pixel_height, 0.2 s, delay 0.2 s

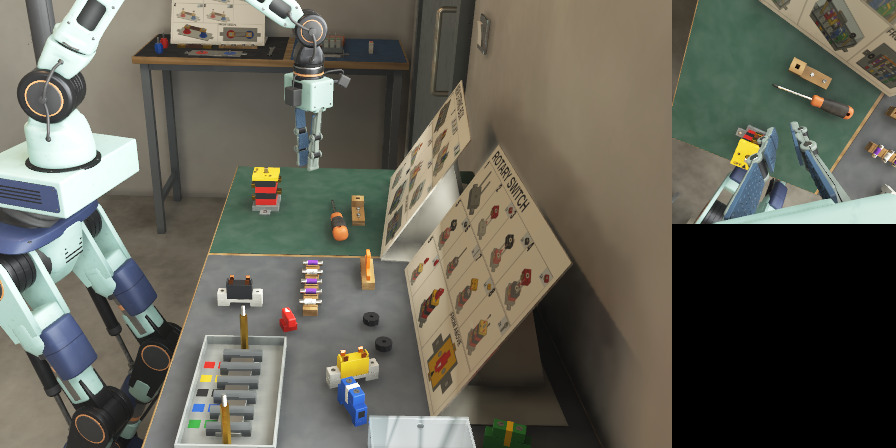R -49 550 1411, -1 100 0, 65 0 -76, 24. Base. Camera 681, 1 45 89, 100 -2 0

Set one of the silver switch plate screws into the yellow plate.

R346167123500426499500 B500500500
